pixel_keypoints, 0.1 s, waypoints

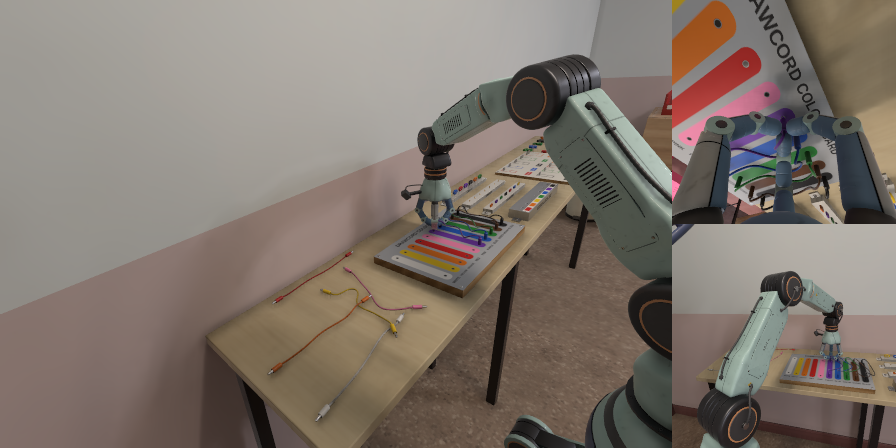R 289 6 999, 10 90 41, 25 -43 87, 7, tips 0 -12 133, 10 6 133, -9 5 133. Base. Camera 495, -9 -90 -42

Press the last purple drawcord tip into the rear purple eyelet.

R597444500597503504597499496t500500499i499499499m501500499 B500500500
